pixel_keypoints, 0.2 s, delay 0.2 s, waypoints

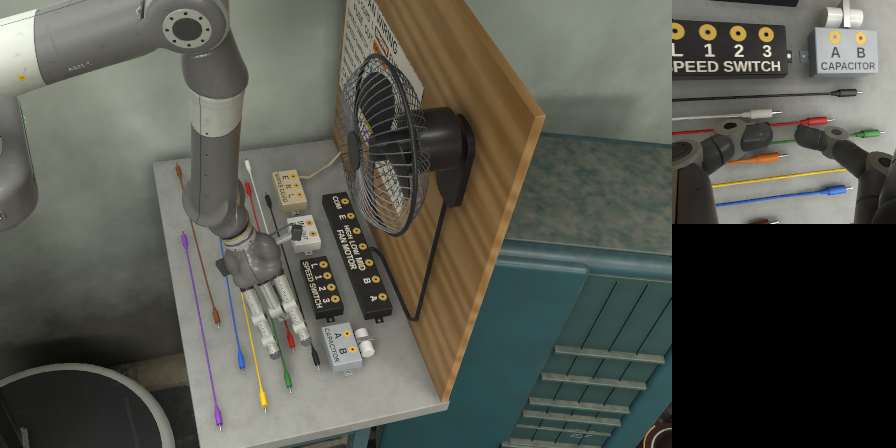R -98 150 1440, 38 70 60, 17 59 -79, 19, tips 0 -22 158, 30 123 159, 0 20 160, -30 123 159. Base. Camera 1211, 7 -68 -73

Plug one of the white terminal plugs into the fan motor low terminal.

R421561498445609503451633501t500500500i500503498m500500500r500503498 B500500499
